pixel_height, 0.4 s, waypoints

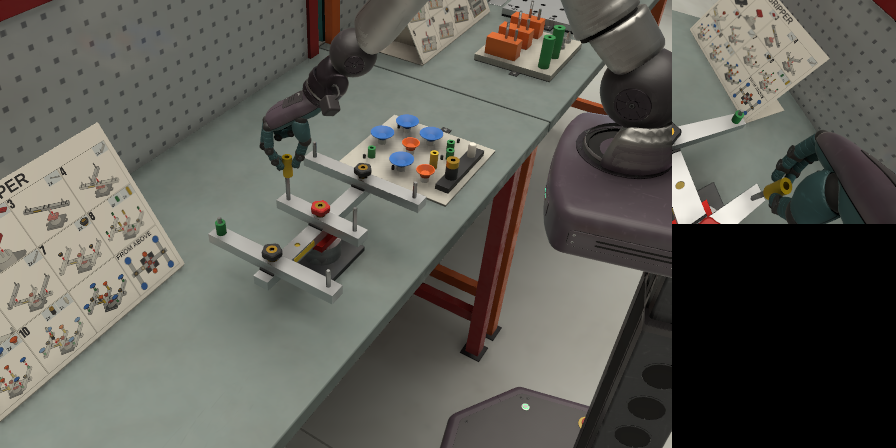R -89 717 1004, 0 100 0, -100 0 9, 11, tips 15 33 124, 24 58 125, 7 59 125, -10 43 56, -22 41 51. Base. Camera 909, 0 65 76, 100 0 0

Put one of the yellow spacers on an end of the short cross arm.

R286164183500500500489t500508498i499497499m499496498r500500500l500500500 B500500500
